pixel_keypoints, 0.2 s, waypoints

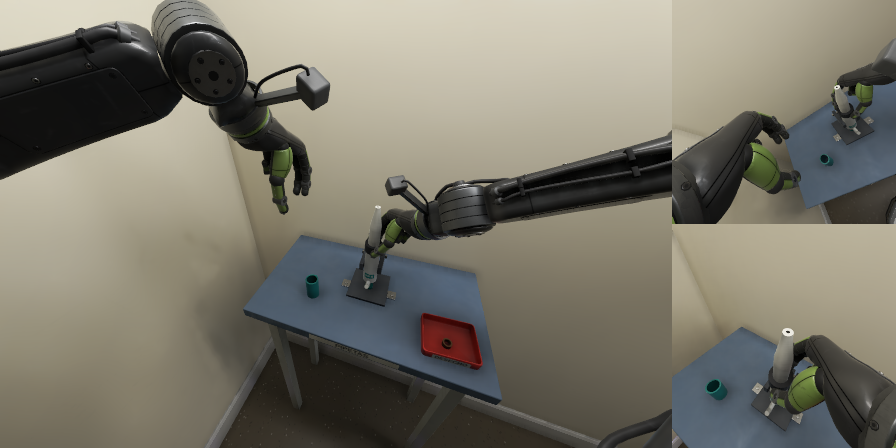R 89 50 511, -49 69 53, 11 -56 82, 32, tips 15 23 124, 23 70 126, 6 70 125, -10 43 56, -22 42 51. L -76 -48 394, 1 82 57, -29 54 -79, 52, tips 15 -13 124, 23 -80 125, 6 -80 125, -10 -40 66, -21 -39 59. Base. Camera 485, 0 -82 -57

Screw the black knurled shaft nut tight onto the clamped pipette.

R573478477536538512538524486t504527491i498484495m500486495r500501500l500500500 L445348499445473493464444504t500500500i500500500m500500500r500500500l500500500 B500500500
